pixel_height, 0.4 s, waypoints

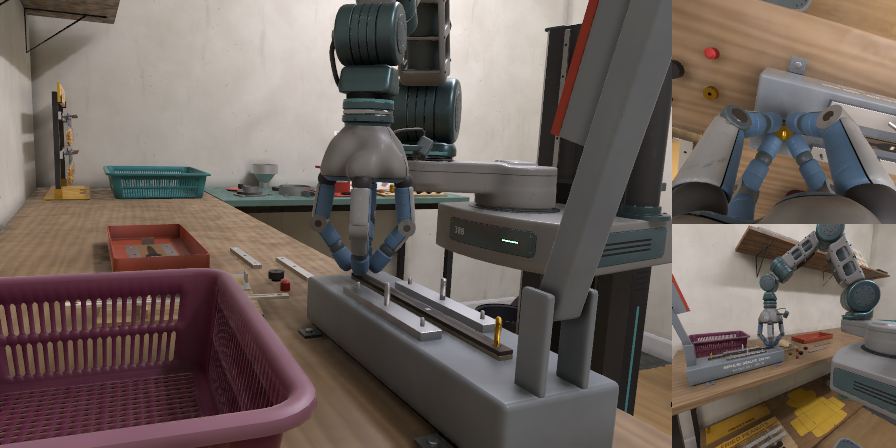R 36 142 664, 0 100 0, -13 0 -99, 14, tips 0 -16 157, 16 0 157, 0 17 157, -17 0 157. Camera 230, 1 15 99, 100 -3 0

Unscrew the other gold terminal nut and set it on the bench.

R361257088500402500486t500511494i482500490m500483491r517500490
